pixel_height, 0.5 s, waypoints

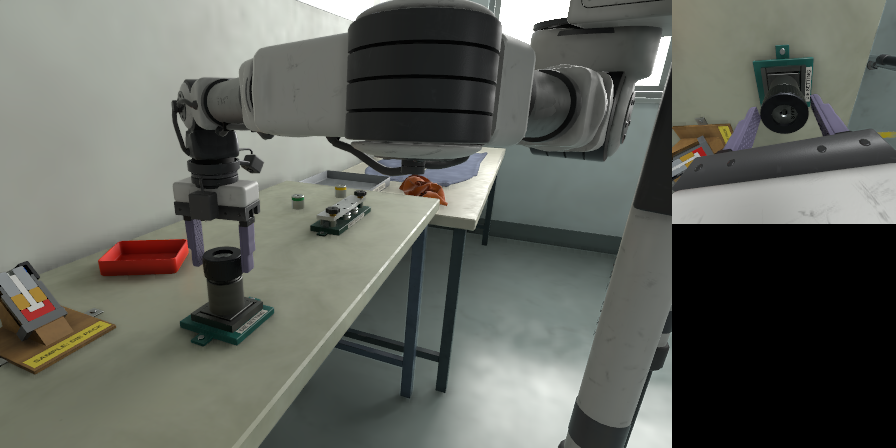R -168 251 556, 0 100 0, 97 0 -25, 71. Base. Camera 356, 0 33 95, 100 -1 0

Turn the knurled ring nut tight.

R222259105500432500459 B500500500
